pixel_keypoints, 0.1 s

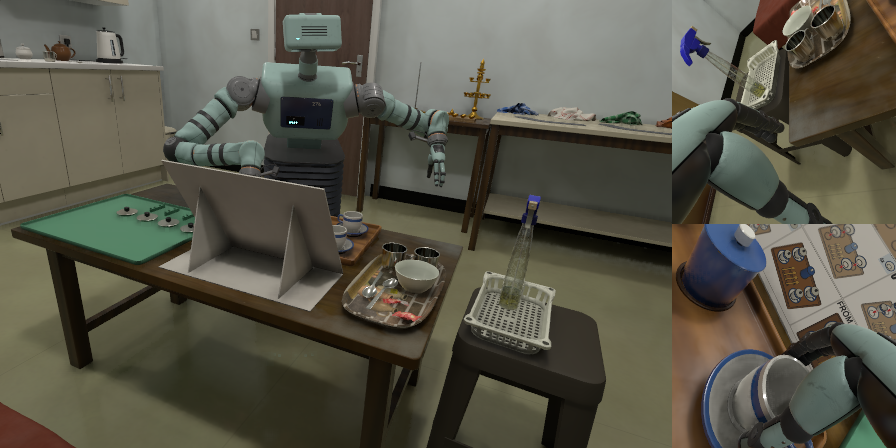R -254 -20 1245, -8 93 36, 8 37 -93, 70, tips 13 -2 105, 18 80 105, 4 80 105. L 324 -148 1363, -6 93 36, -10 -37 93, 81, tips 13 11 103, 18 -89 104, 3 -89 105. Base. Camera 497, 6 -93 -36

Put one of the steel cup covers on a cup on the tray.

R416429499417478502414495495t500499500i500501500m500501500 L601378500591426500601438500t500499500i500501500m500500500 B500500500
